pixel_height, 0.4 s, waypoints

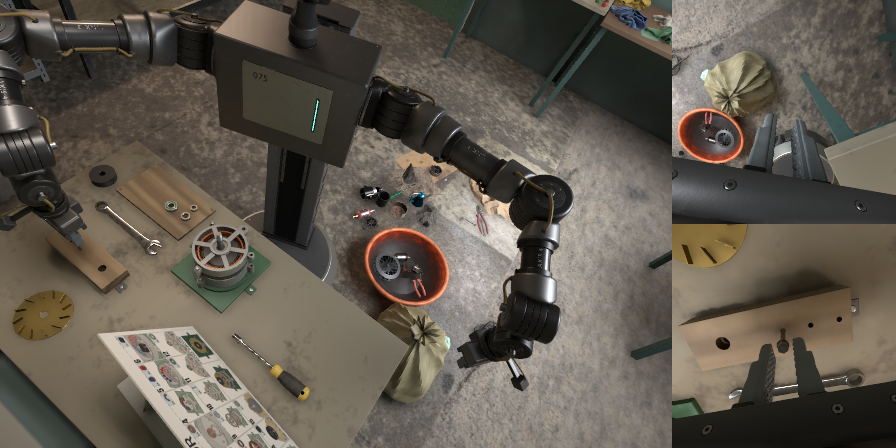R -471 886 495, 0 100 0, -82 0 58, 20. L 493 898 254, -1 100 0, -97 -1 -26, 17. Base. Camera 973, 15 81 56, 98 -18 0

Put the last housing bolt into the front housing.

R073236086499499500480 L465361074500501500500 B500500500
